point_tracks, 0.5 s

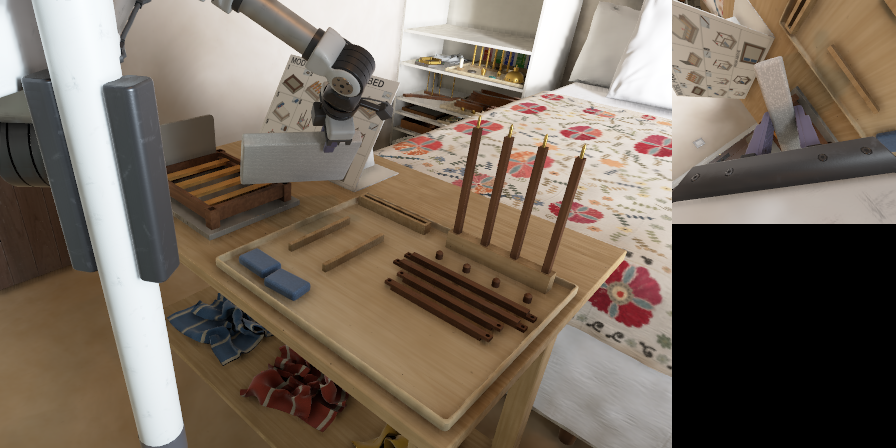R -17 -174 1026, -18 34 92, 13 94 -32, 29. Base. Camera 571, 5 -87 -49
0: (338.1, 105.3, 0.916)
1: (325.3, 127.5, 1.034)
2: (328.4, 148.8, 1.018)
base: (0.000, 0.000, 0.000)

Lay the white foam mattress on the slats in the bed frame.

0: (242.8, 86.0, 0.931)
1: (263.7, 115.3, 1.047)
2: (257.8, 130.9, 1.034)
